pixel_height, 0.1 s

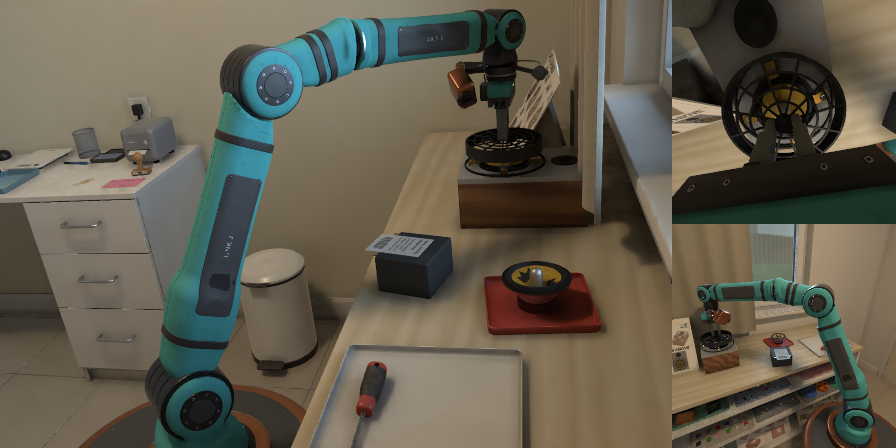R 315 449 1443, 0 100 0, -33 0 -94, 22. Camera 641, -5 39 92, 99 13 0

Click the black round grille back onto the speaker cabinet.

R503140172500500500478
